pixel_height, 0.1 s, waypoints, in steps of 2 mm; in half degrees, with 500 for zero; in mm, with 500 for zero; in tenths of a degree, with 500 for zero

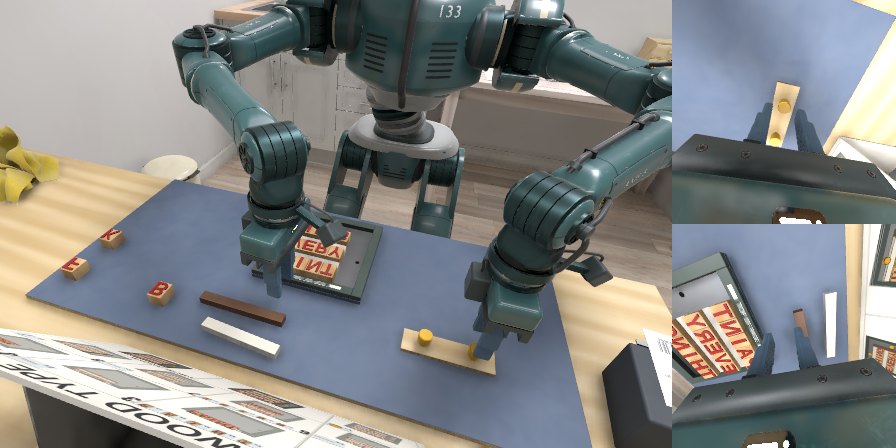R -63 397 369, -1 100 0, -35 0 -94, 28. L 215 405 286, 0 100 0, -28 0 -96, 32. Base. Camera 1248, 3 61 79, 100 -5 0

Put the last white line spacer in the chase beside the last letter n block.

R248315420498502501500 L482336421500500500500 B500499500
